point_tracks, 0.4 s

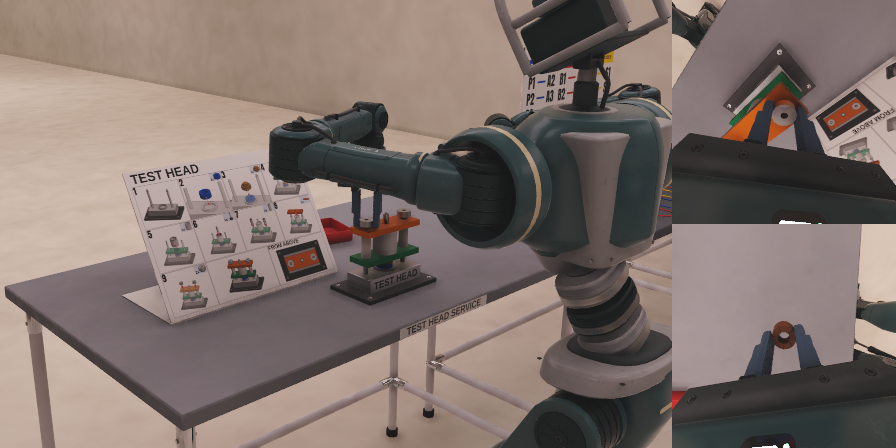R 362 -13 1848, 0 95 30, 67 23 -71, 28. L 62 -6 1618, -1 95 30, -97 -8 23, 29. Base. Camera 628, 0 -95 -30
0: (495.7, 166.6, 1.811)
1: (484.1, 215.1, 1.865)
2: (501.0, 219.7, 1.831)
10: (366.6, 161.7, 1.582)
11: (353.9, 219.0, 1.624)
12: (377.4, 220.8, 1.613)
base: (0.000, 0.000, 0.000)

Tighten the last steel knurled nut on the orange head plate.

0: (495.9, 166.6, 1.811)
1: (489.2, 216.4, 1.854)
2: (496.2, 218.3, 1.840)
10: (366.8, 161.8, 1.582)
11: (353.1, 222.7, 1.599)
12: (378.1, 217.3, 1.636)
